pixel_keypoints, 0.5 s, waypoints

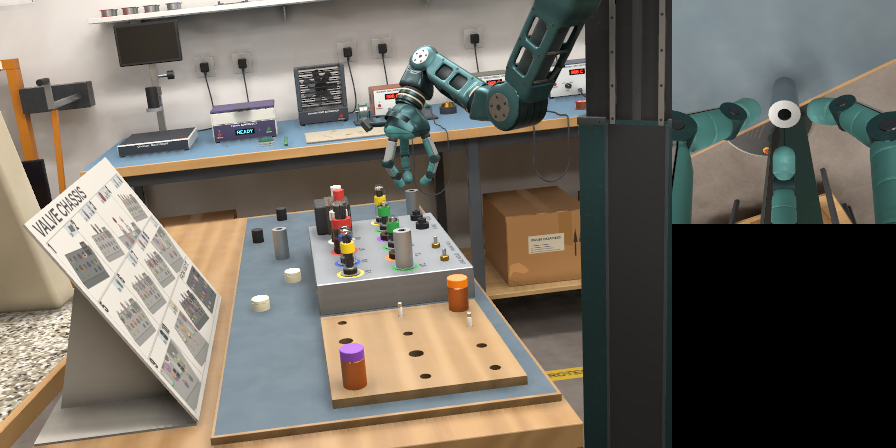R 159 -96 1652, 10 96 26, 81 -23 54, 41, tips 0 -29 153, 25 14 153, -25 14 152. Base. Camera 452, -10 -96 -26

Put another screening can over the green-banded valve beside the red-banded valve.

R570369505565455507583448503t500506500i494496500m504498500 B500500500
